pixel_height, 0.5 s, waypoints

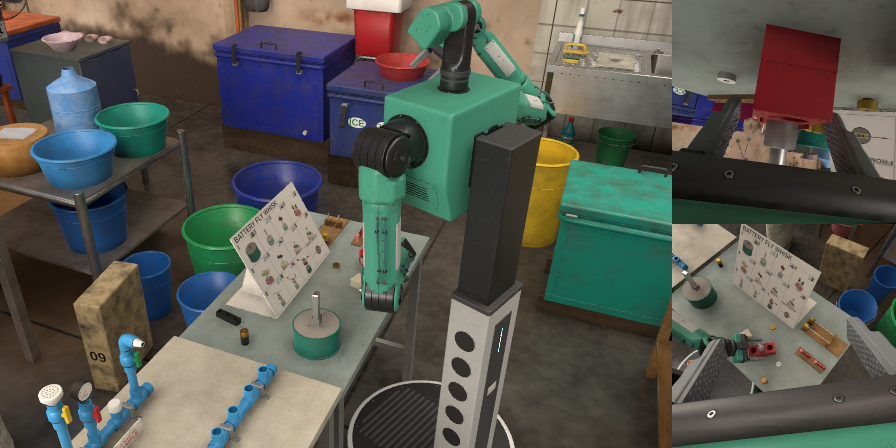R 284 610 2001, -73 64 -24, -40 -13 91, 110. L 138 1226 1841, -38 59 72, -89 0 -47, 76. Base. Camera 1277, 0 51 86, 100 0 0

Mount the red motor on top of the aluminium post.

R422071667500500500500 L371258039500500500500 B500500500
